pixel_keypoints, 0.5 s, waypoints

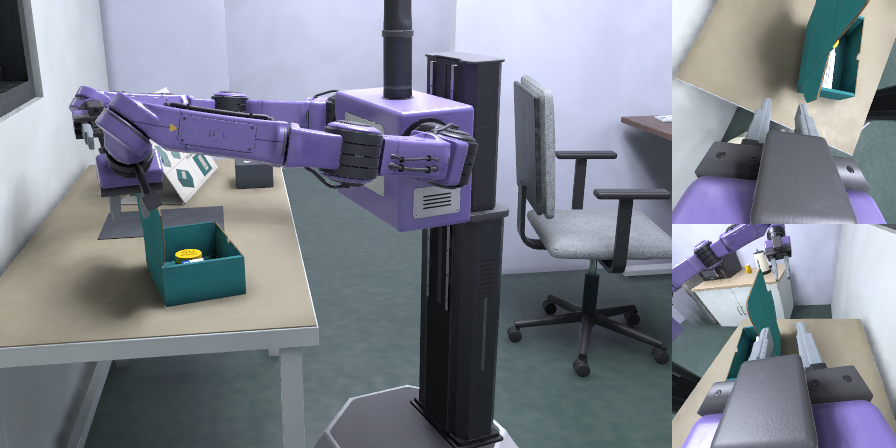R -483 -174 1571, 38 47 -80, -92 14 -36, 36. L -342 -24 1258, -21 58 79, 93 -14 35, 36. Base. Camera 585, -2 -95 -31

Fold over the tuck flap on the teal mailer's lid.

R263339500284369500257372500 L298403501315470501281475501 B436500503
